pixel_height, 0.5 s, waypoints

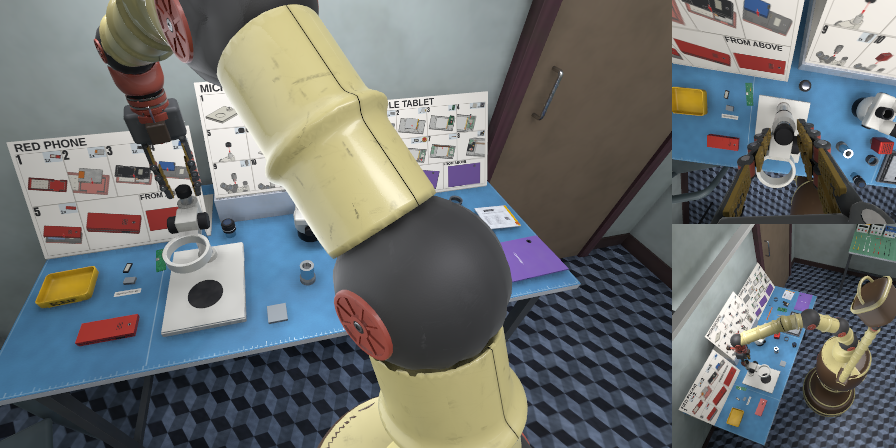R -328 447 584, 1 100 0, 91 -1 41, 42. Base. Camera 695, 1 69 72, 100 -1 0

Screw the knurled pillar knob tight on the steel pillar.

R180185247500497500479 B500500500
